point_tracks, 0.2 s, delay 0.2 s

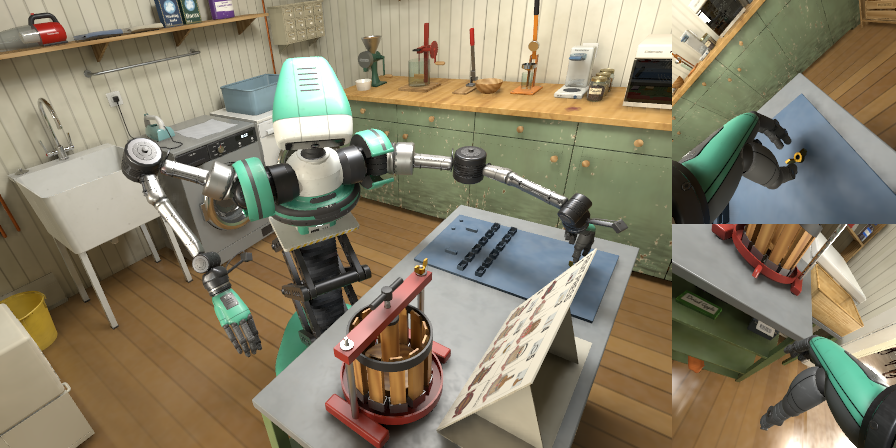R -239 296 1082, 10 86 50, 62 34 -71, 96, tips 15 -12 123, 21 105 125, 4 106 125, -12 107 122, -28 104 102. L 707 90 1180, 9 86 50, -70 42 -58, 30, tips 15 -24 124, 24 -69 125, 6 -70 125, -9 -40 65, -22 -39 59. Base. Camera 808, -10 -86 -50
0: (235.5, 299.6, 1.022)
1: (235.6, 323.0, 1.123)
2: (255.9, 346.2, 1.041)
3: (0.015, -0.012, 0.123)
4: (0.021, 0.105, 0.125)
5: (0.004, 0.106, 0.125)
6: (-0.012, 0.107, 0.122)
7: (-0.028, 0.104, 0.102)
10: (587.4, 218.2, 1.119)
11: (575.3, 258.0, 1.165)
12: (581.3, 250.0, 1.194)
13: (0.015, -0.024, 0.124)
14: (0.024, -0.069, 0.125)
15: (0.006, -0.070, 0.125)
16: (-0.009, -0.040, 0.065)
17: (-0.022, -0.039, 0.059)
base: (0.000, 0.000, 0.000)

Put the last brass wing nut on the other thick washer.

0: (235.5, 299.7, 1.022)
1: (235.6, 323.0, 1.123)
2: (255.9, 346.2, 1.041)
6: (-0.013, 0.107, 0.122)
10: (585.5, 229.2, 1.134)
11: (573.3, 267.4, 1.183)
12: (580.3, 260.2, 1.208)
13: (0.015, -0.027, 0.124)
14: (0.024, -0.066, 0.125)
15: (0.006, -0.068, 0.125)
17: (-0.021, -0.039, 0.059)
